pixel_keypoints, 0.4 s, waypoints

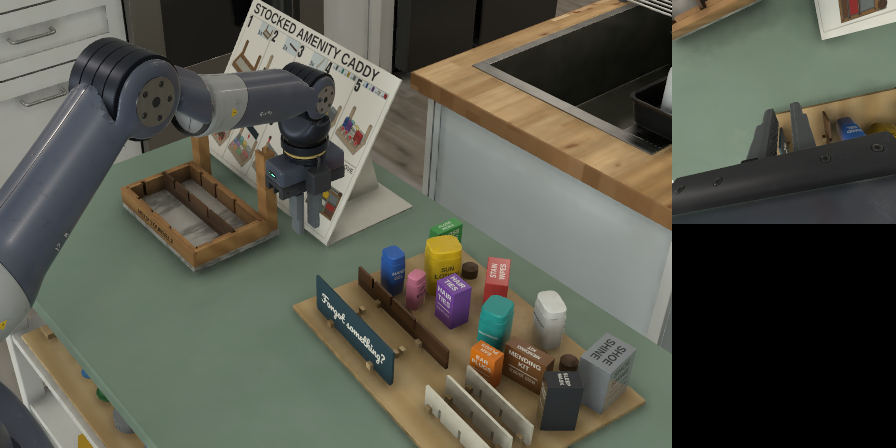R -46 -4 1454, -1 81 59, 81 -34 47, 17. Base. Camera 963, 0 -81 -59

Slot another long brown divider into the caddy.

R558477450544583452565571452 B500500500
